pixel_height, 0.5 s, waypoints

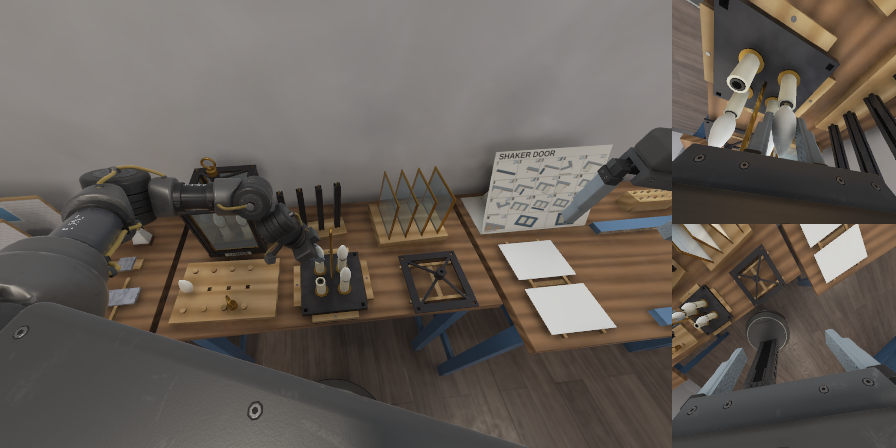R 392 267 215, 0 100 0, 97 0 -25, 110. L -53 638 387, 40 90 16, -36 -1 93, 30. Base. Head 14 52. Camera 774, 0 79 62, 100 0 0

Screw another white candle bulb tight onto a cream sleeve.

R621220506 L317253133501633500496 B500500500 E499500
